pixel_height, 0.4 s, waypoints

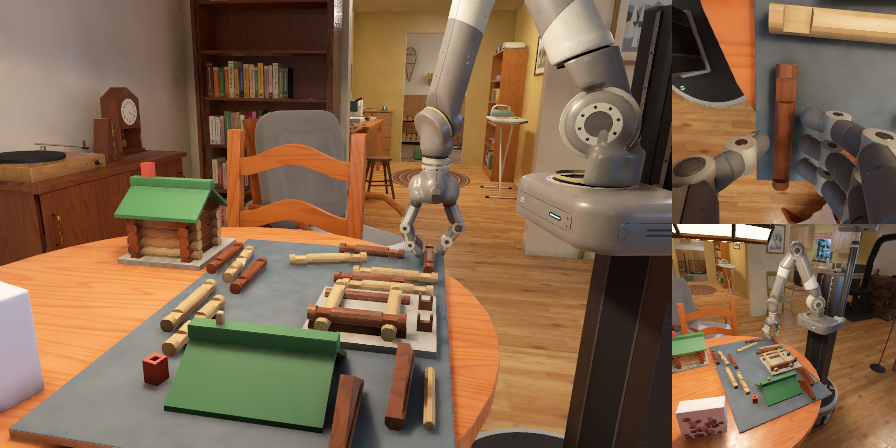R 224 344 1071, 0 100 0, -98 0 19, 29, tips 0 -27 176, 30 25 178, 0 25 178, -30 26 178. Base. Camera 404, 0 27 96, 100 -2 0

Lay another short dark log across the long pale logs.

R428253038500500500496t500504500i500497500m500496500r500497500 B500500500
